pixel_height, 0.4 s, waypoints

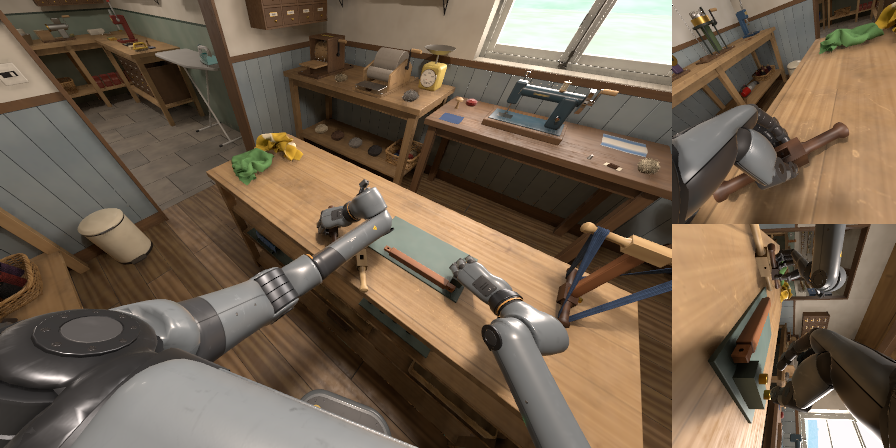R 369 556 329, 39 59 71, -74 -26 62, 14, tips 17 25 123, 25 67 125, 6 44 75, -13 40 66. L -12 595 534, 0 95 32, 100 -1 2, 26, tips 18 -25 123, 25 -67 125, 6 -67 124, -14 -66 121. Camera 631, 0 74 67, 100 0 0

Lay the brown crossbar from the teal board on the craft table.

R463271058500500500498t500503500i500498500m500499500r500500500 L332227022502504502487t500501500i500499500m500499500r500499500
